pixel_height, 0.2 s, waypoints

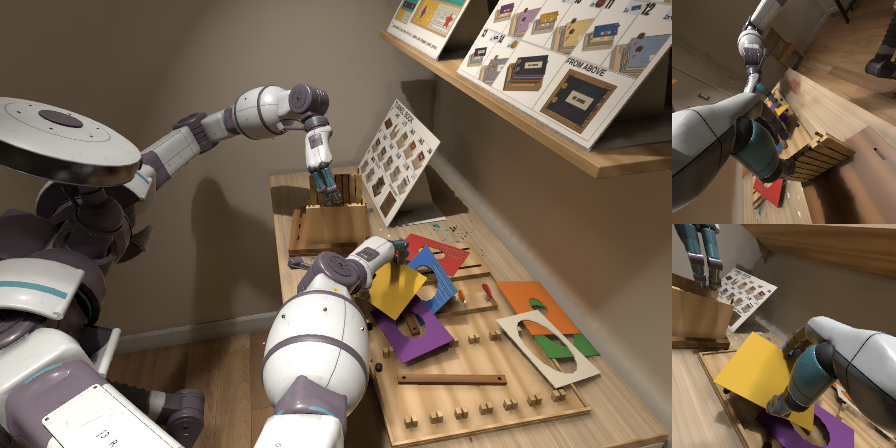R 66 629 757, 21 88 43, 64 -46 61, 90, tips 21 4 154, 30 113 155, 6 116 155. L -39 559 1016, 30 95 -7, -2 8 100, 38, tips 22 -29 153, 30 -87 155, 6 -87 154. Base. Camera 746, -3 54 84, 100 5 0

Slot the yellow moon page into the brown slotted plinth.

R378275120506489498485t500507500i500499500m500496500 L331193187500500500499t500500500i500500500m500500500
